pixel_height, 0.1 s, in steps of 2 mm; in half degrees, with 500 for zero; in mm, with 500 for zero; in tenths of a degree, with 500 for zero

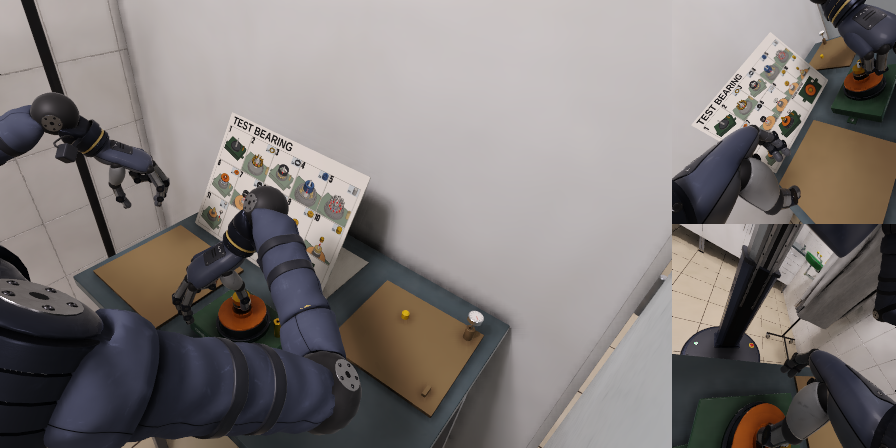R -179 629 539, 1 100 0, -94 1 -33, 82, tips 20 -5 124, 23 91 126, 6 92 126, -10 40 66, -21 39 59. L -368 556 759, 0 100 0, -94 0 -34, 43, tips 15 -18 124, 24 -76 125, 7 -75 125, -10 -40 66, -21 -39 59. Base. Camera 1568, 4 62 79, 100 -6 0

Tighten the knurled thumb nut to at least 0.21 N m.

R207300470500499500491t496509501r500500500l500501499 L140199506500500500499t500500500i500501500m500500500r500500499l500500500 B500500500
